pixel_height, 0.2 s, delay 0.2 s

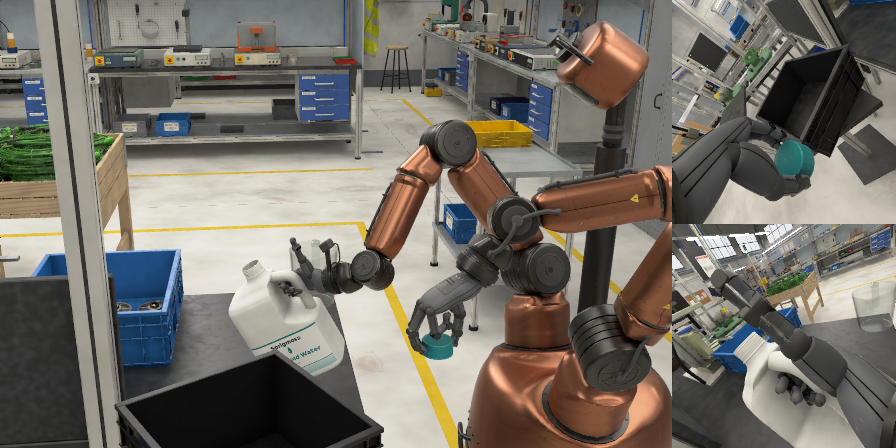R -126 647 1441, -91 32 -27, -23 15 96, 7, tips 103 6 30, 17 26 82, 4 24 70, -8 29 54. L 151 541 1013, 1 100 0, 96 -1 29, 40, tips 13 -12 104, 20 -65 105, 5 -65 105, -8 -36 47. Camera 897, 0 33 94, 100 0 0

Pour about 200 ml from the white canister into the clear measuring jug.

R275288253502500497499t500498498i500498498m500500500r501503497 L437342356500500500485t503467490i498518496m499517495r500500500
